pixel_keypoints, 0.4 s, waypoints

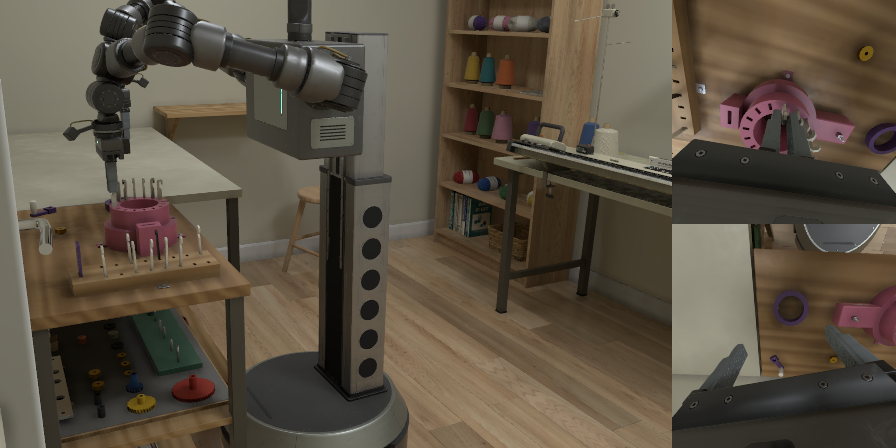R -610 -255 1903, -2 96 29, 66 23 -71, 110. L -526 -88 1613, -1 96 29, -44 -27 86, 10. Base. Camera 531, 2 -96 -29

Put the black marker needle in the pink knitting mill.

R278296500 L282354470282430471290434470 B500500500
